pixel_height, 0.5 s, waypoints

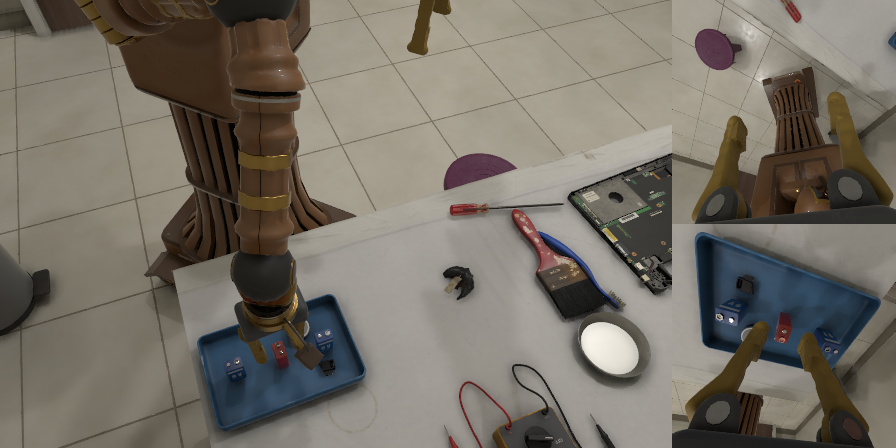R -79 723 311, -1 100 0, -92 -1 -40, 39. L 149 469 723, 0 100 0, -42 0 -91, 100. Camera 792, 1 81 59, 100 -1 0

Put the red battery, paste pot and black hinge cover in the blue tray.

R255286165500500500558 L429024324500500500500
